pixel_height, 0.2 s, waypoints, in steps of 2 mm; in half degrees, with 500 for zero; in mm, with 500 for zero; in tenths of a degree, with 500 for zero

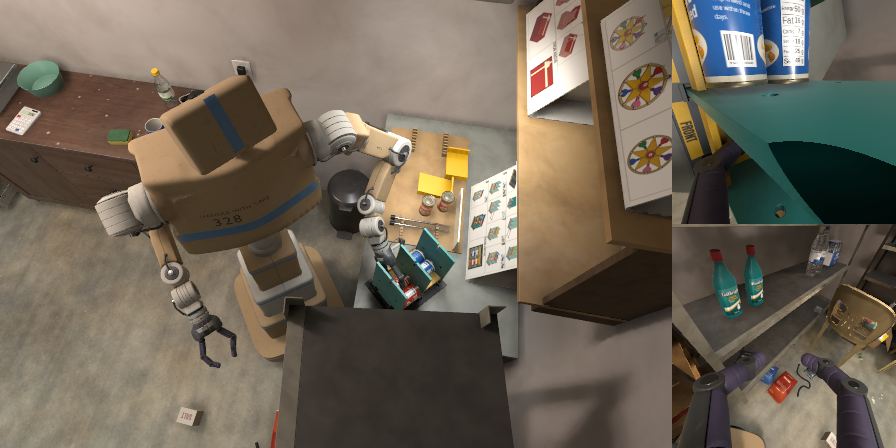R -364 1316 173, 46 52 -72, -82 -6 -57, 40, tips 0 -29 146, 0 28 147. L 197 1377 439, 39 72 -57, 42 -69 -58, 53, tips 0 35 146, 0 -34 147. Base. Camera 2306, -1 90 44, 100 1 0

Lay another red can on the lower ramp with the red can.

R224357495500500500501t500501500i500501499 L393274475500500500502i500498499
